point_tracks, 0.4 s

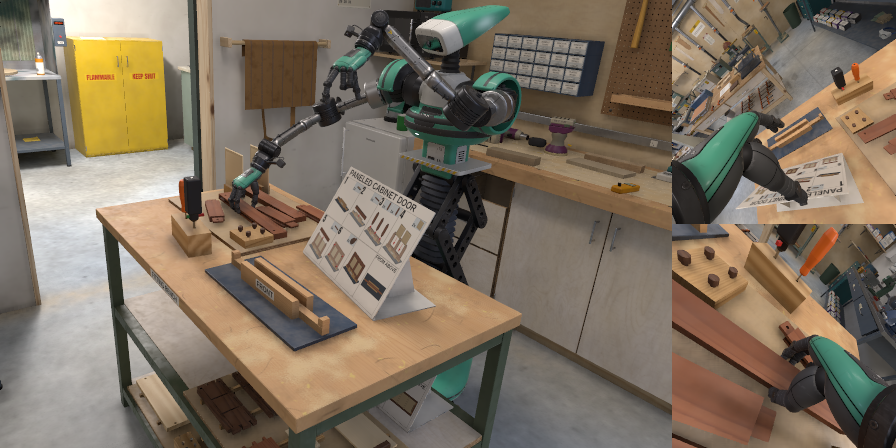R -315 -59 1907, -6 93 36, -77 19 -60, 43, tips 18 23 125, 23 81 126, 4 80 126, -10 40 66, -21 39 60. L 18 -350 1504, -5 93 37, 77 -20 61, 96, tips 15 12 123, 23 -106 124, 6 -106 125, -10 -40 66, -21 -39 60. Base. Camera 700, 6 -93 -37
0: (244.9, 173.3, 1.864)
1: (252.8, 204.7, 1.926)
2: (237.1, 207.8, 1.888)
3: (0.018, 0.023, 0.125)
4: (0.023, 0.081, 0.126)
5: (0.004, 0.080, 0.126)
6: (-0.010, 0.040, 0.066)
7: (-0.021, 0.039, 0.060)
10: (344.0, 51.0, 1.460)
11: (357.0, 95.2, 1.539)
12: (325.0, 97.6, 1.469)
13: (0.015, 0.012, 0.123)
14: (0.023, -0.106, 0.124)
15: (0.006, -0.106, 0.125)
16: (-0.010, -0.040, 0.066)
17: (-0.021, -0.039, 0.060)
base: (0.000, 0.000, 0.000)

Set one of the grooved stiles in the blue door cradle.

0: (244.9, 159.4, 1.846)
1: (250.9, 191.9, 1.905)
2: (239.0, 194.2, 1.875)
3: (0.018, 0.055, 0.114)
4: (0.022, 0.063, 0.124)
5: (0.004, 0.063, 0.122)
10: (344.2, 50.9, 1.460)
11: (357.1, 95.2, 1.540)
12: (325.2, 97.5, 1.469)
15: (0.005, -0.106, 0.125)
